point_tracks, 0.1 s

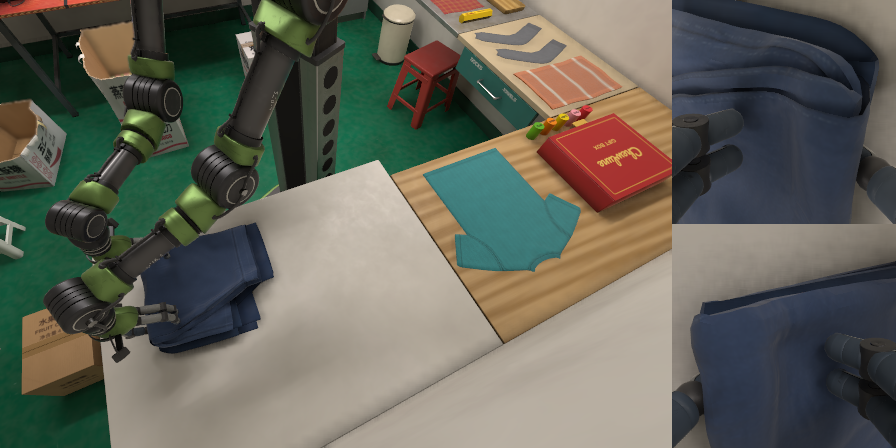R -486 92 845, 42 27 87, 82 -52 -23, 53, tips 0 -38 145, 12 32 147, -12 32 146. L -420 240 766, 42 27 87, -82 52 24, 52, tips 0 37 145, 12 -32 147, -12 -32 147. Base. Camera 865, 5 -50 -87
0: (107.7, 248.2, 0.741)
1: (145.1, 263.8, 0.853)
2: (163.7, 250.4, 0.836)
3: (0.000, -0.038, 0.145)
4: (0.012, 0.032, 0.147)
5: (-0.012, 0.032, 0.146)
10: (111.8, 321.6, 0.662)
11: (152.8, 327.9, 0.775)
12: (173.1, 314.7, 0.757)
13: (0.000, 0.037, 0.145)
14: (0.012, -0.032, 0.147)
15: (-0.012, -0.032, 0.147)
base: (0.000, 0.000, 0.000)

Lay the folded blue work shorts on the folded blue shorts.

0: (104.5, 249.1, 0.740)
1: (141.1, 265.8, 0.854)
2: (163.1, 249.6, 0.833)
3: (0.000, -0.047, 0.145)
4: (0.012, 0.037, 0.147)
5: (-0.012, 0.037, 0.146)
10: (107.5, 323.0, 0.659)
11: (147.9, 330.1, 0.773)
12: (171.7, 314.5, 0.752)
13: (0.000, 0.046, 0.145)
14: (0.012, -0.038, 0.147)
15: (-0.012, -0.038, 0.147)
